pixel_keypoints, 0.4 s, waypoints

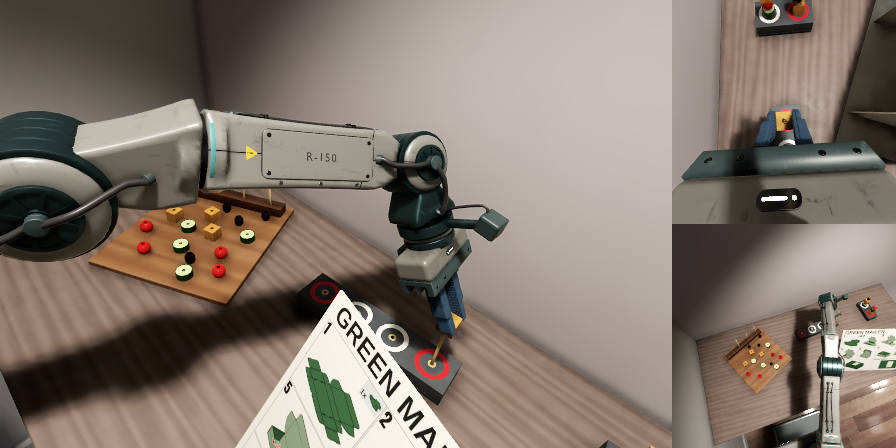R 158 128 517, 32 90 30, -62 44 -65, 22. Base. Camera 547, 8 -79 -61

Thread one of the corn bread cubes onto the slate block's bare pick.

R589537520616637515605662522 B500500500
